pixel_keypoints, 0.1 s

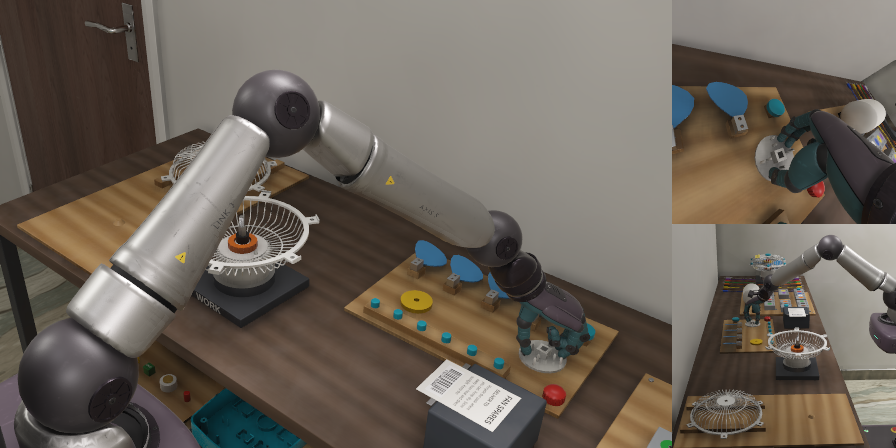R 319 188 1104, -3 85 52, 100 0 6, 39, tips 15 20 125, 24 74 126, 6 73 126, -10 41 66, -21 39 60. Base. Camera 751, 3 -86 -52

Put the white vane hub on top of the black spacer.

R721588500691683500723682500t500506500i500495500m500494500r500500500l501500500 B500500500
